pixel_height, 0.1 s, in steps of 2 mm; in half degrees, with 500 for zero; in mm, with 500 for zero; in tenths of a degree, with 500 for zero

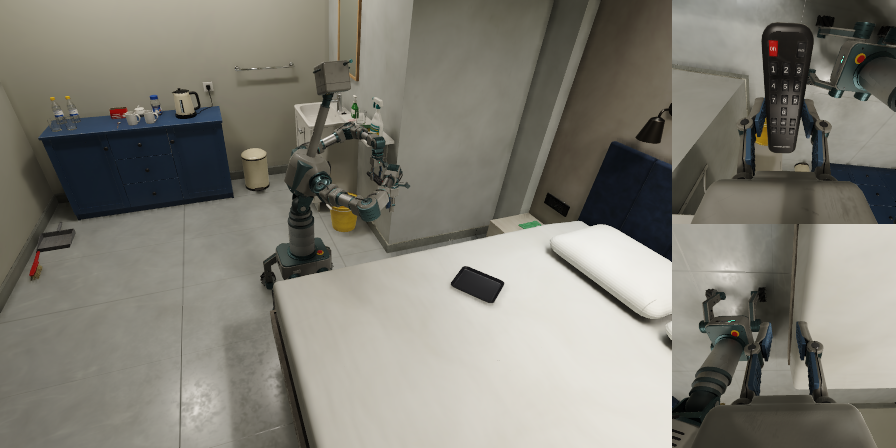R 297 1108 1776, -1 100 -3, 36 -2 -93, 32. L 246 1078 2075, 1 100 0, -91 1 -40, 45. Base. Camera 1956, 0 57 82, 100 0 0

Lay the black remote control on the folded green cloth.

R388206425499500500500 L375176439500500500487 B509483497
